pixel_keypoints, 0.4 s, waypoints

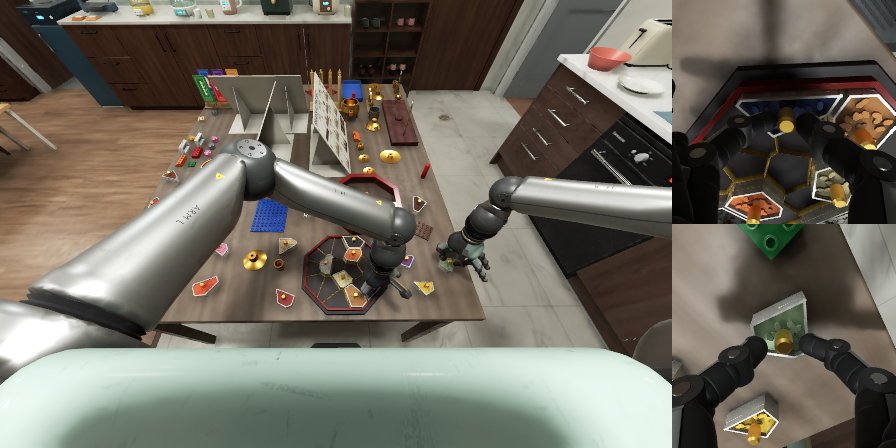R 378 119 738, 3 58 82, 87 39 -31, 22, tips 0 -21 145, 23 103 129, 0 19 147, -23 103 129. L 119 186 685, 2 55 83, -79 52 -33, 12, tips 0 17 144, 23 -81 144, 0 -13 146, -23 -81 144. Base. Head 0 56. Camera 727, 0 -56 -83

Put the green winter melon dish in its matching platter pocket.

R629526503610551498616555508t500508500i500500501m500492500r500500500 L540556446528589449541572461t500512500i500486492m500486500r500486492 B500500500 E501499
